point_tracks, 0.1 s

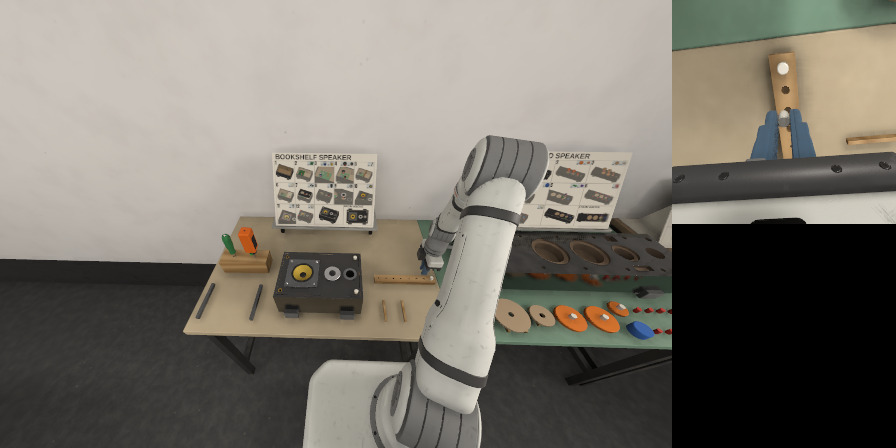R 342 177 872, 0 71 70, -5 70 -71, 12. Base. Head 2 44. Camera 816, 0 -72 -70
0: (432.2, 249.3, 0.787)
1: (422.0, 265.2, 0.883)
2: (423.8, 272.1, 0.860)
base: (0.000, 0.000, 0.000)
head: (0.035, 0.773)

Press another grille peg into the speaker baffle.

0: (421.2, 241.1, 0.775)
1: (412.5, 259.4, 0.867)
2: (413.4, 263.7, 0.852)
base: (0.000, 0.000, -0.001)
